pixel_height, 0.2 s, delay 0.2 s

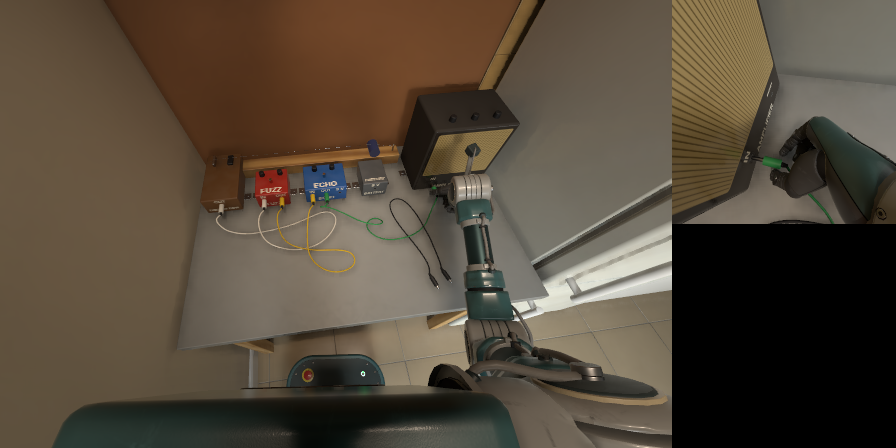R 317 632 485, -40 74 54, 90 43 8, 12, tips 16 28 124, 15 66 126, 6 43 73, -10 41 65, -21 39 58. Base. Head -1 59. Camera 669, 0 86 51, 100 0 0

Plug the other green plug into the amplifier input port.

R437193037500500500499t500500500i500501500m500500500r500500501l500500501 B500500500
